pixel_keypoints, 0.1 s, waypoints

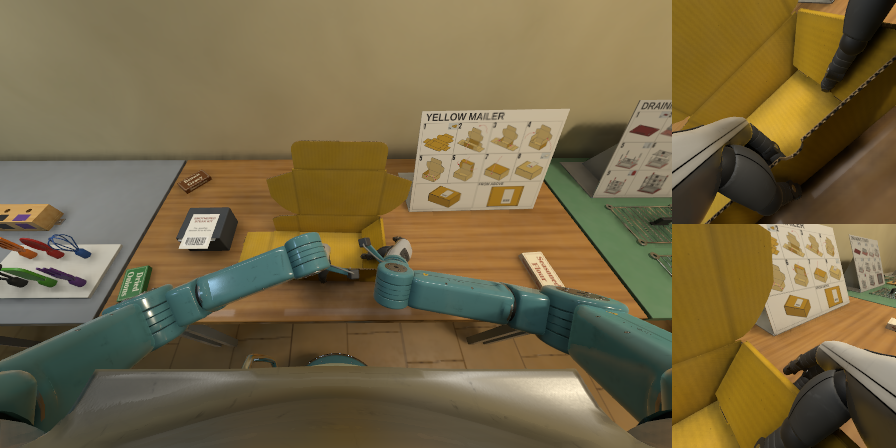R 127 70 633, -33 5 94, 87 -37 33, 75, tips 17 -8 124, 21 104 125, 4 61 125. L -34 139 603, 1 77 64, -1 64 -77, 0, tips 15 -36 124, 21 -48 123, 5 -49 122. Base. Head 0 55. Camera 593, 0 -58 -82

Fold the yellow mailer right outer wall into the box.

R571539504532545506556527501t499502501i500500500m500497500 L484532511485583511486574511t504470486i498514492m500505498 B500501500 E498500
